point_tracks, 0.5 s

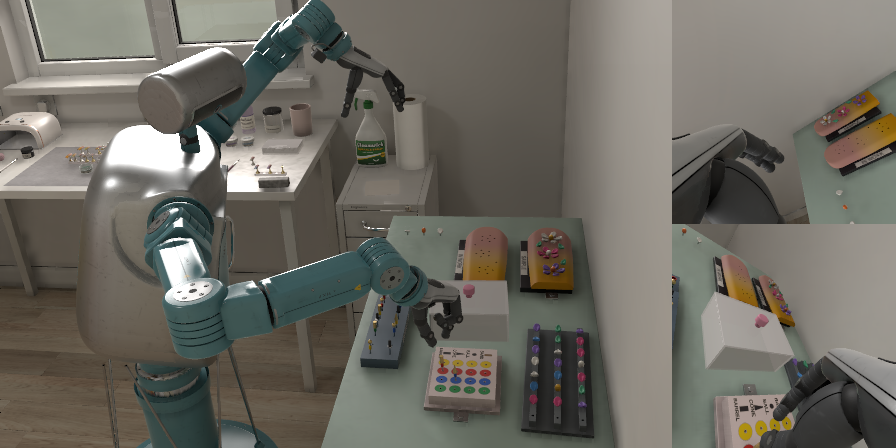R 175 189 1336, 14 87 48, 83 -37 42, 5, tips 15 32 125, 16 61 125, 7 44 74. L 77 -244 1666, 9 89 45, -99 12 -4, 96, tips 15 12 123, 21 -106 124, 4 -106 125. Base. Camera 879, -9 -89 -45
0: (432.0, 275.2, 1.279)
1: (432.1, 337.5, 1.331)
2: (443.6, 331.2, 1.341)
3: (0.015, 0.032, 0.125)
4: (0.016, 0.061, 0.125)
5: (0.007, 0.044, 0.074)
10: (367.3, 51.9, 1.612)
11: (344.3, 111.0, 1.664)
12: (398.5, 104.6, 1.669)
13: (0.015, 0.012, 0.123)
14: (0.021, -0.106, 0.124)
15: (0.004, -0.106, 0.125)
base: (0.000, 0.000, 0.000)

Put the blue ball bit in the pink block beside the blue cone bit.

0: (394.4, 252.5, 1.358)
1: (395.7, 312.1, 1.410)
2: (406.8, 306.3, 1.420)
4: (0.015, 0.062, 0.126)
